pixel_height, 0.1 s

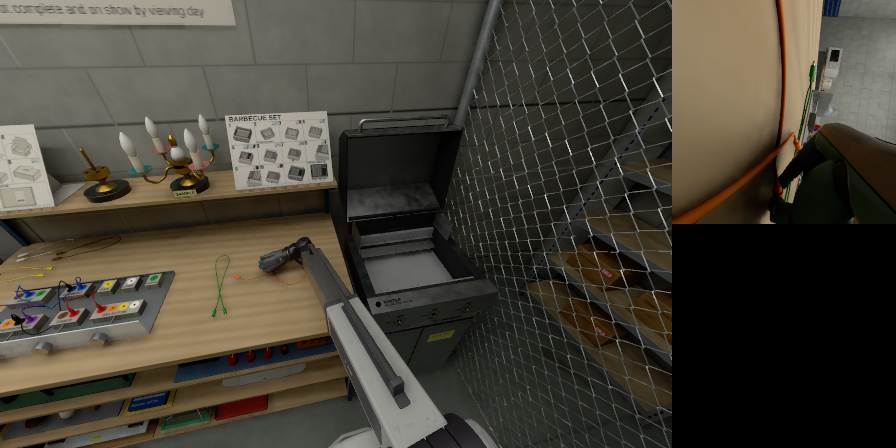R -323 815 745, -66 56 50, -63 -4 -78, 0, tips 14 37 120, 16 59 122, 6 33 81, -8 30 73, -16 31 64. Base. Camera 825, 0 61 79, 100 0 0

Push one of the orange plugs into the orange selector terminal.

R263263016500500500500t502508497i501491497m500499496r500499496l500499496 B500500500
